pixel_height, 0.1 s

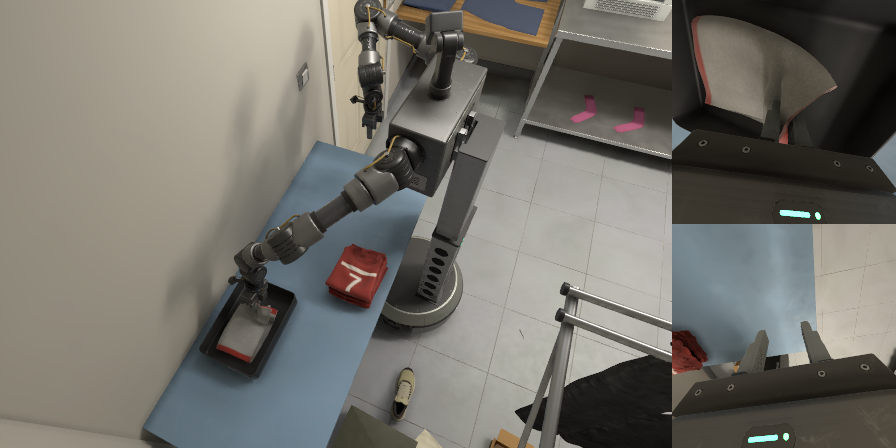R 69 1277 1217, 0 100 0, 37 0 93, 46. L -404 1508 550, -14 94 -31, 40 34 85, 11. Base. Camera 1573, -5 85 52, 100 6 0

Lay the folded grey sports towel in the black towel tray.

R371130295 L256306055504500498496 B500500500
